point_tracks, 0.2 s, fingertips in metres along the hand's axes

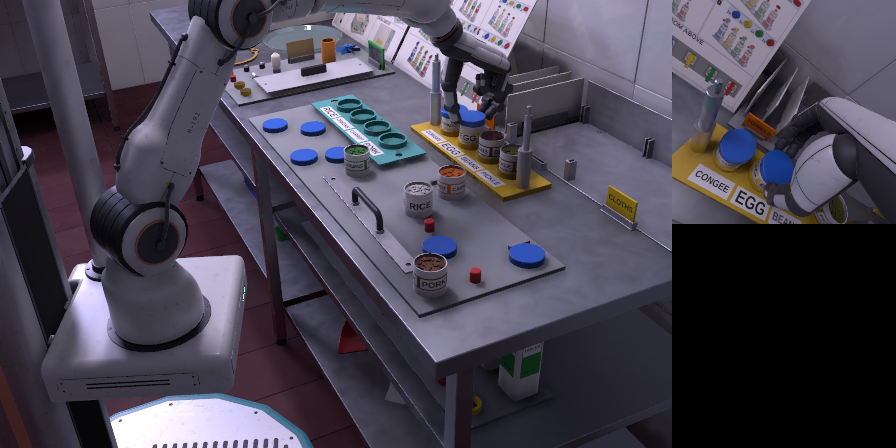R 284 -234 1553, 5 85 53, 92 -25 32, 52, tips 22 29 177, 34 102 178, 9 102 178, -15 60 81, -31 59 74. Camera 722, -5 -85 -53
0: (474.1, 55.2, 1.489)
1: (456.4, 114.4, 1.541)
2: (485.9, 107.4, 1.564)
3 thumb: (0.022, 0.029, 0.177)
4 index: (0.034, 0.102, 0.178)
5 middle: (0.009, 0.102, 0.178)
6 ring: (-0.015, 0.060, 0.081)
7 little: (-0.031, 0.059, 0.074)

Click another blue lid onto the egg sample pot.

0: (474.8, 56.3, 1.491)
1: (460.2, 114.7, 1.545)
2: (483.7, 109.1, 1.563)
3 thumb: (0.021, 0.037, 0.176)
4 index: (0.033, 0.100, 0.178)
5 middle: (0.009, 0.099, 0.177)
7 little: (-0.030, 0.059, 0.074)
